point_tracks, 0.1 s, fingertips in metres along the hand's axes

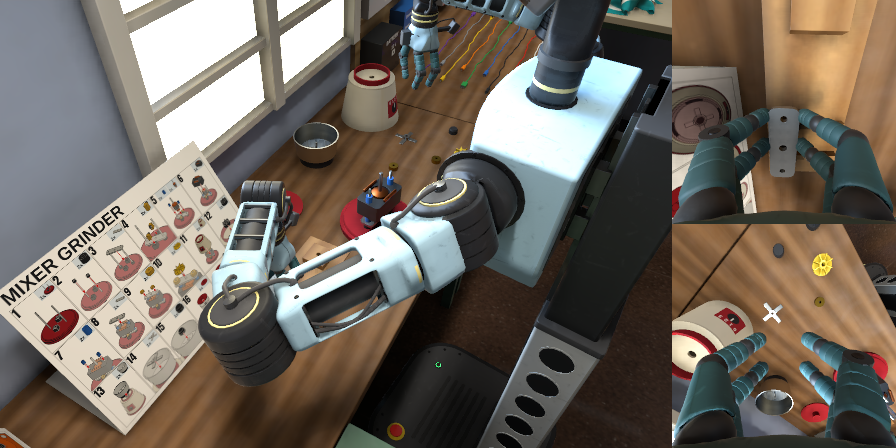R 199 -358 1231, 0 71 70, 34 66 -67, 36, tips 19 -26 131, 19 26 131, -19 26 131, -19 -26 131. L -120 118 994, 0 71 70, 88 34 -34, 26, tips 19 21 130, 19 -21 131, -19 -22 130, -19 20 131. Base. Camera 815, 0 -71 -70
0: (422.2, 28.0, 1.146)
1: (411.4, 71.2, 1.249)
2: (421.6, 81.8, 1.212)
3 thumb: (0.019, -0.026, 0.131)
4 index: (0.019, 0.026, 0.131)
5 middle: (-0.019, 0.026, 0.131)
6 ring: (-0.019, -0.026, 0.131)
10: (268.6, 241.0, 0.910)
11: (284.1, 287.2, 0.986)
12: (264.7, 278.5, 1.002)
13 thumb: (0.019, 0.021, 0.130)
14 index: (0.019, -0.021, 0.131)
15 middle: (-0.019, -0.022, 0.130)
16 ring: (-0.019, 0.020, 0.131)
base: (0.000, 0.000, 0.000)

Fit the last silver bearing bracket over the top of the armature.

0: (422.3, 28.0, 1.147)
1: (411.5, 71.1, 1.250)
2: (421.7, 81.8, 1.212)
10: (275.8, 223.7, 0.898)
11: (287.6, 270.5, 0.977)
12: (274.4, 264.6, 0.988)
13 thumb: (0.019, 0.003, 0.123)
14 index: (0.019, 0.007, 0.118)
15 middle: (-0.019, 0.006, 0.118)
16 ring: (-0.019, -0.007, 0.118)
